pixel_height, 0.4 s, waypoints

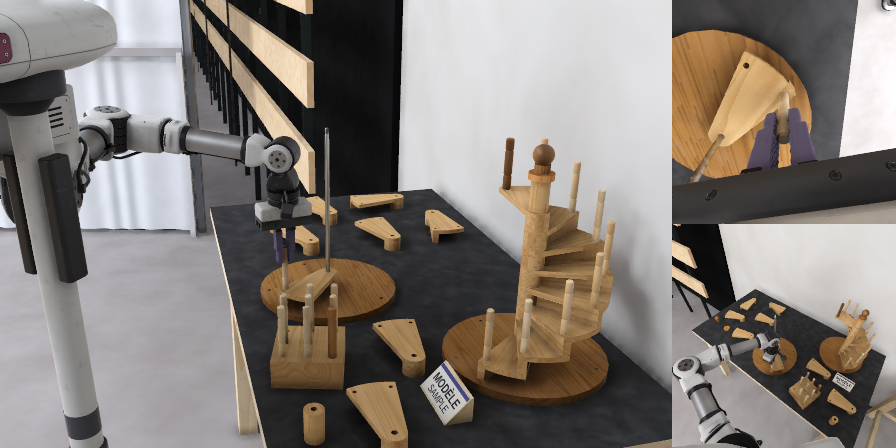R -112 617 1403, 0 100 1, -92 0 -38, 12. Base. Camera 746, 0 36 93, 100 0 0

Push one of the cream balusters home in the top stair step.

R284256127500500500540 B500500500
